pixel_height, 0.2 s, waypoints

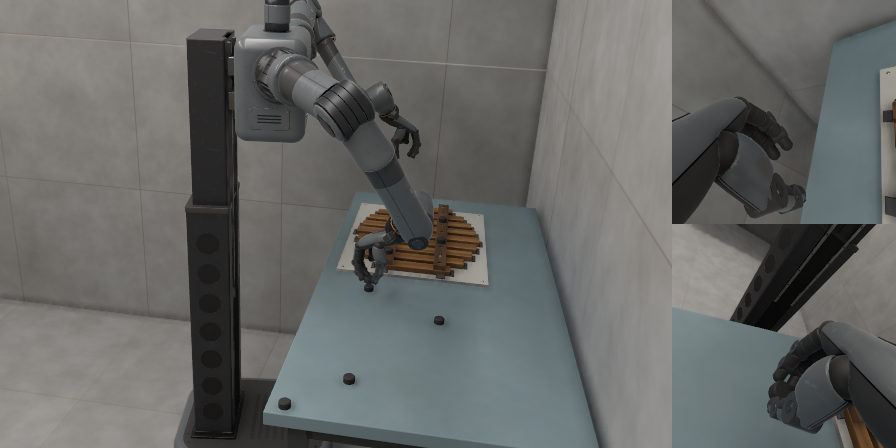R 110 748 1511, 0 100 0, -75 0 66, 16, tips 17 31 123, 25 64 124, 6 63 124, -13 41 59. L 248 651 2210, 0 100 -1, -86 -1 -50, 40, tips 17 -18 124, 26 -75 124, 6 -75 125, -13 -40 66. Base. Camera 814, 2 38 93, 100 -4 0

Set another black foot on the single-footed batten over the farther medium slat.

R373263074500502500485t500507498i500496499m500496498r500501498 L404153163500500500499t500500500i500500500m500499500r500500500
